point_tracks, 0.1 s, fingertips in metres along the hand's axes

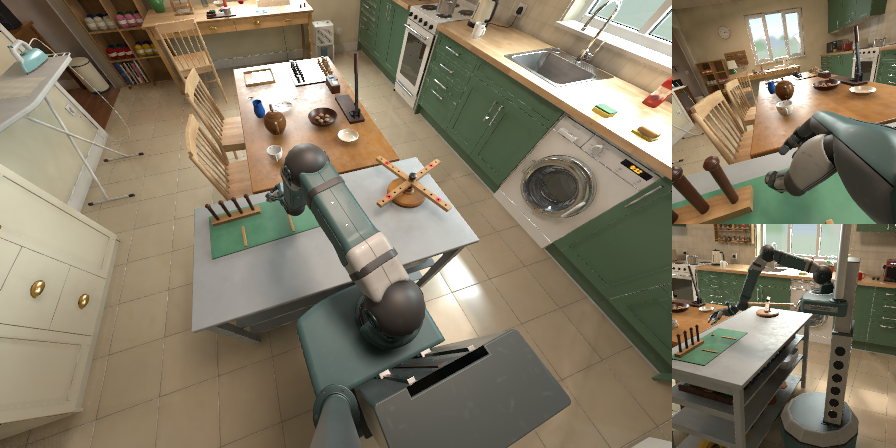R -296 -129 1013, -76 20 62, 20 -84 51, 18, tips 15 24 124, 15 70 125, 6 44 75. Base. Head -22 57. Camera 907, 0 -54 -84
0: (286.1, 186.5, 0.938)
1: (268.2, 197.7, 1.004)
2: (271.1, 191.2, 1.023)
3 thumb: (0.015, 0.024, 0.124)
4 index: (0.015, 0.070, 0.125)
5 middle: (0.006, 0.044, 0.075)
base: (0.000, 0.000, 0.000)
head: (-0.389, 0.995)

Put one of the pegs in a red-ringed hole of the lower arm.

0: (279.6, 188.6, 0.945)
1: (261.2, 199.7, 1.005)
2: (264.2, 193.2, 1.025)
3 thumb: (0.015, 0.023, 0.124)
4 index: (0.016, 0.070, 0.126)
head: (-0.387, 0.995)
